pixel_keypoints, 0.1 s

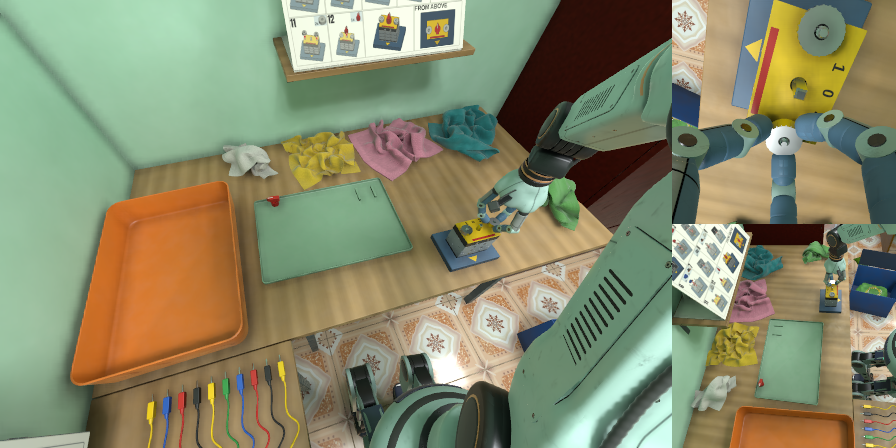R 378 -7 633, 0 56 83, -3 -83 56, 19, tips 0 -18 146, 16 8 146, -15 8 146. Base. Camera 633, 0 -56 -83

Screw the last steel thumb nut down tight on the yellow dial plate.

R686442499657500507658487492t500505498i492497497m505497497 B500500500
